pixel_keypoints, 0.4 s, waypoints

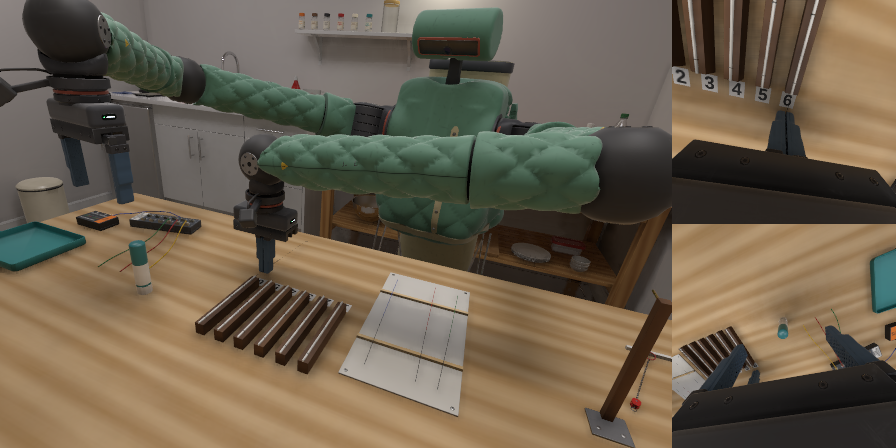R -352 -57 532, -7 92 40, -86 -26 45, 110. L -137 81 692, -7 92 39, -93 -20 32, 0. Camera 382, 7 -92 -39

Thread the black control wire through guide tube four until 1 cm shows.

R249317500291456500243429500 L431473508428557506434560508
